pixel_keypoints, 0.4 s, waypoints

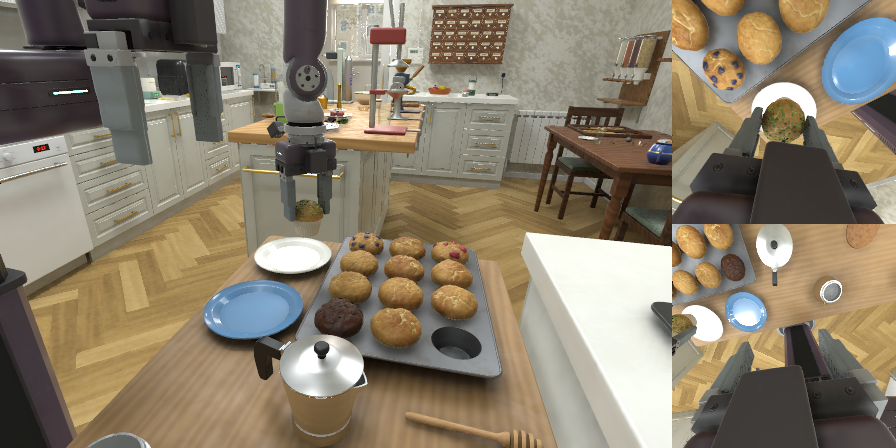R -149 -80 350, -1 92 39, -29 37 -88, 94. L -52 -27 685, -1 92 39, -85 19 -49, 59. Camera 370, 1 -92 -39

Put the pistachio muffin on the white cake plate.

R316148500374357500291389500 L456409573441504573474493566
